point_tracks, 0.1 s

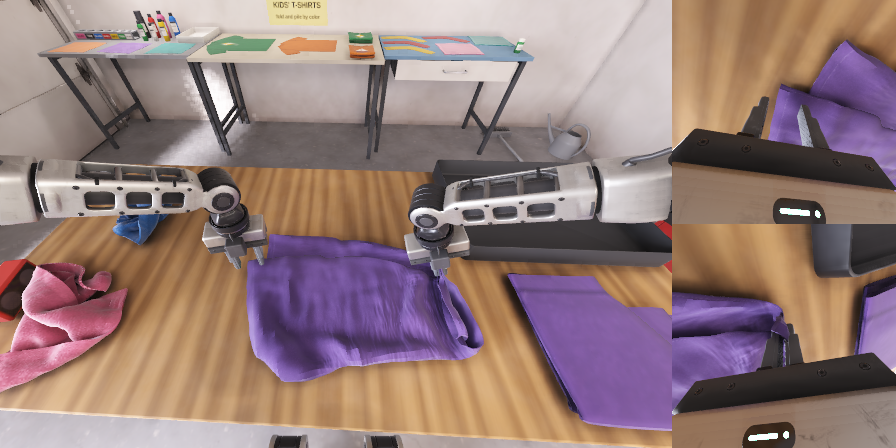R 234 102 564, 37 63 68, 93 -23 -30, 5. L -199 84 574, 0 67 74, 98 -15 14, 42. Base. Head 0 48. Camera 522, 0 -67 -74
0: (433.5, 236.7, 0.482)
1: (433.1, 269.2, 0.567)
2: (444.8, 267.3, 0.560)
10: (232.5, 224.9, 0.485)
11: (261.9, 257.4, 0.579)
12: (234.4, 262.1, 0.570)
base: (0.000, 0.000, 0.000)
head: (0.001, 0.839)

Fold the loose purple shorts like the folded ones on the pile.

0: (433.4, 236.7, 0.482)
1: (433.3, 269.2, 0.567)
2: (444.6, 267.4, 0.560)
10: (233.3, 227.3, 0.489)
11: (262.4, 259.3, 0.582)
12: (235.0, 263.9, 0.574)
